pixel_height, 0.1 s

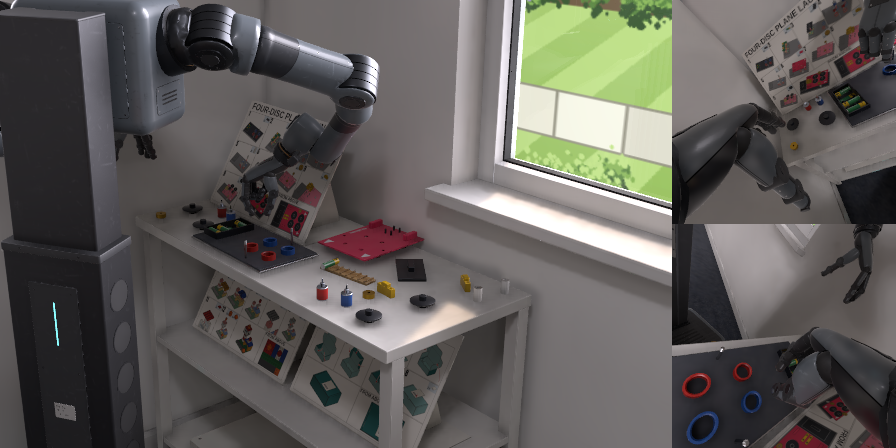R -178 752 2162, -2 100 2, -98 -2 20, 8, tips 16 29 124, 25 63 125, 6 44 75, -13 40 66. L -493 654 2254, 0 100 -1, -63 0 -77, 96, tips 17 13 122, 29 -106 123, 6 -107 125, -18 -107 121. Base. Camera 849, 0 34 94, 100 0 0

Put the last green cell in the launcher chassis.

R277213097499527501499t500501500i500500500m500500500r500501499 L130158194t500500500i500500500m500500500r500500500 B500500500
